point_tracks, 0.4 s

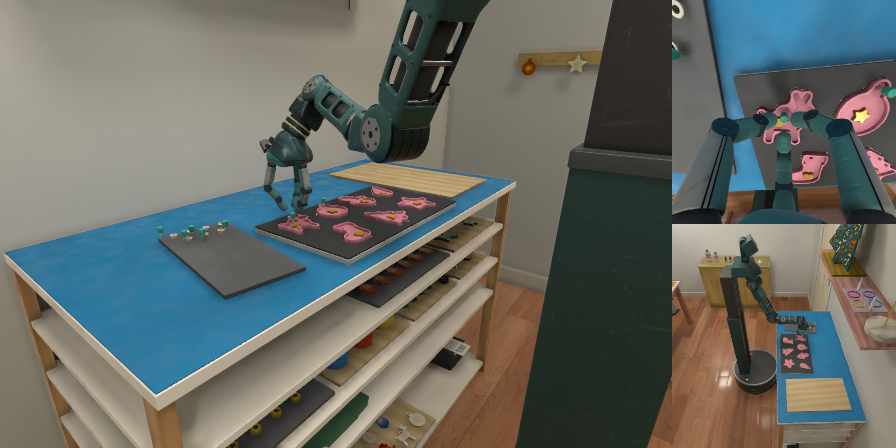R -98 -45 911, 0 94 35, 97 -9 24, 19, tips 0 -18 152, 16 9 152, -16 9 152. Base. Camera 1115, -1 -94 -34
0: (288.8, 149.5, 0.870)
1: (282.4, 203.8, 0.907)
2: (299.9, 202.3, 0.916)
3: (0.000, -0.018, 0.152)
4: (0.016, 0.009, 0.152)
5: (-0.016, 0.009, 0.152)
base: (0.000, 0.000, 0.000)

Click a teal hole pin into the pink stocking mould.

0: (261.4, 138.9, 0.850)
1: (256.1, 195.0, 0.886)
2: (274.0, 193.4, 0.897)
3: (0.000, -0.018, 0.151)
4: (0.015, 0.009, 0.152)
